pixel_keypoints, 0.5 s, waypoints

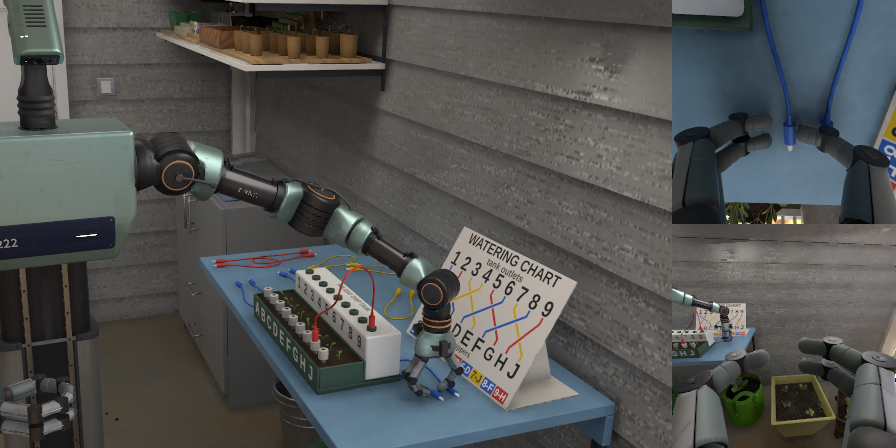R -333 222 1061, 95 -7 29, 30 22 -93, 28, tips 0 -23 130, 12 22 131, -12 22 131. L 204 357 1753, -3 96 28, 93 -8 36, 23, tips 0 20 130, 12 -19 131, -12 -19 131. Base. Camera 842, 2 -96 -28

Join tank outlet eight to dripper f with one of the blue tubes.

R144775500241745502241770498t500500500i500500500m500500500 L593681500600755500579760499t500501500i500500499m500500500 B500500500
